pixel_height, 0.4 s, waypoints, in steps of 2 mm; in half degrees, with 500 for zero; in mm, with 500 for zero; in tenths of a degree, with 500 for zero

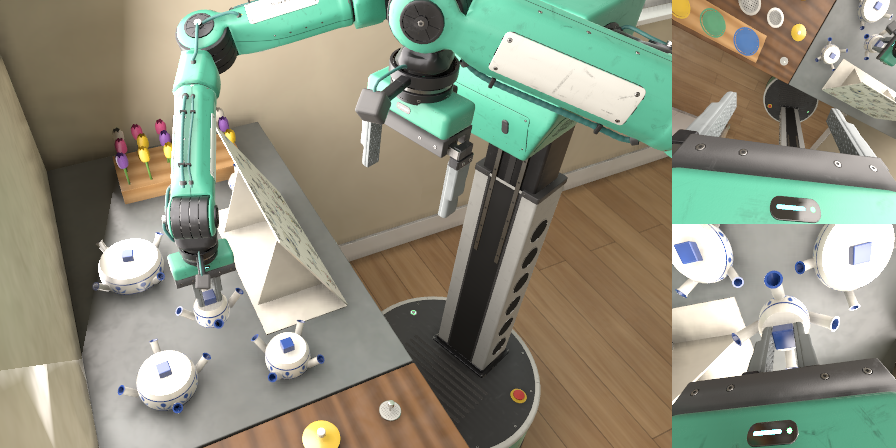R -227 910 751, 1 100 0, -91 1 -42, 23. L 93 443 546, -1 100 0, -68 -1 73, 110. Base. Camera 1862, 1 69 73, 100 -2 0

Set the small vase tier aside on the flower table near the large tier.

R194287454500500500477 L407178710 B500500500
